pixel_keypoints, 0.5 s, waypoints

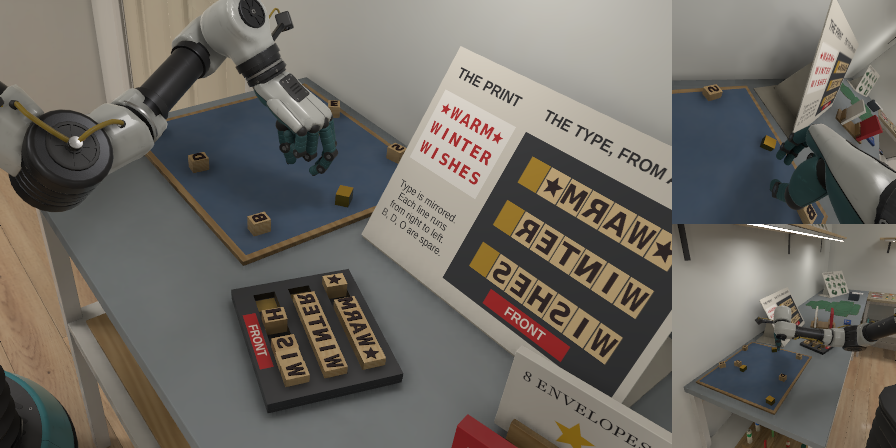R -48 -96 1048, -6 80 60, 89 31 -32, 28, tips 15 25 124, 24 68 125, 6 68 125, -10 40 66, -21 39 60. Base. Camera 635, 6 -80 -60

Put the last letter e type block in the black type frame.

R469294500452396501483410500t500501500i500500500m500500500r500500500l500500500 B493481647
